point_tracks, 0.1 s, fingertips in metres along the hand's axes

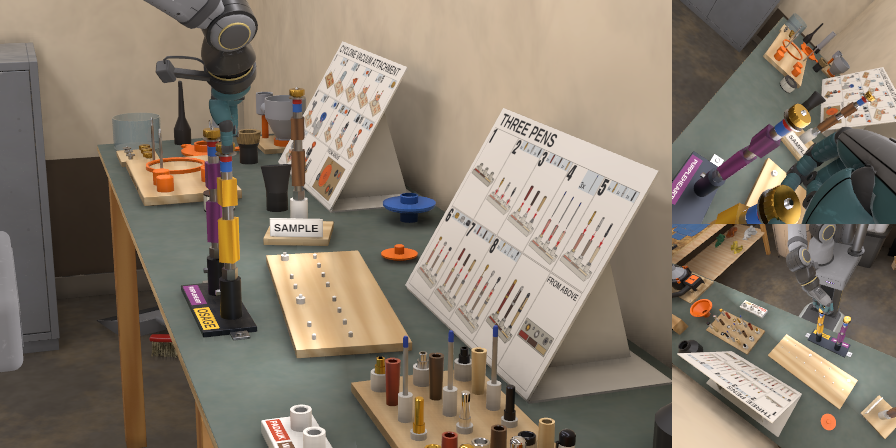R -146 -94 1489, 1 96 28, -4 -28 96, 10, tips 11 23 91, 15 53 92, 5 38 53. Base. Camera 1339, -1 -96 -28
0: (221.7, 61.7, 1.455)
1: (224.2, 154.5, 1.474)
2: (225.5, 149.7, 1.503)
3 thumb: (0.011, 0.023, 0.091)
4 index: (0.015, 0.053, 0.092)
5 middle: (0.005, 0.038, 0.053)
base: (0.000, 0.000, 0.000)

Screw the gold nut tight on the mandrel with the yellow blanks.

0: (221.5, 61.2, 1.455)
1: (223.6, 153.2, 1.479)
2: (225.9, 149.9, 1.498)
3 thumb: (0.019, 0.044, 0.079)
4 index: (0.019, 0.033, 0.079)
5 middle: (0.005, 0.038, 0.052)
